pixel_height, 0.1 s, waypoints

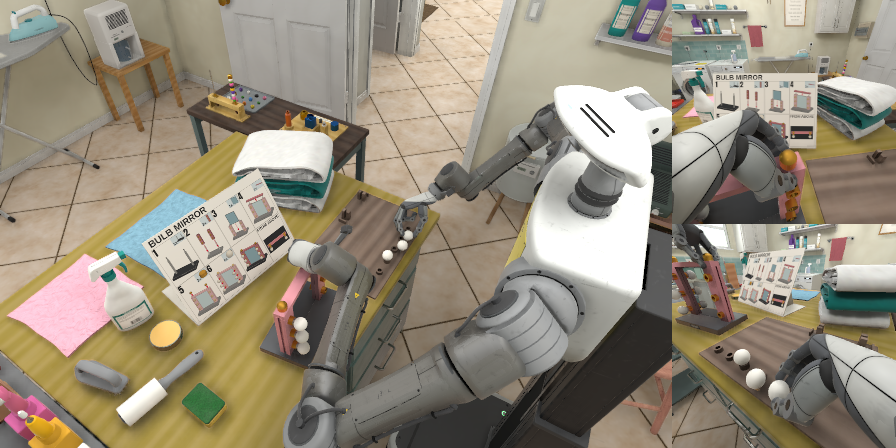R 236 1073 984, -14 82 -56, -97 0 25, 24, tips 15 31 134, 25 70 135, 6 70 135, -11 43 69. L -65 909 751, 21 84 50, 92 0 -38, 24, tips 15 -30 134, 25 -70 135, 8 -70 135, -11 -46 60. Base. Camera 1120, 0 72 69, 100 1 0

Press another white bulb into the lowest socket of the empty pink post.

R408231047501500500486t503529489i498485495m500486494r500500498 L313254211500501501486t505457480i497522492m498522490r499499500 B500501500
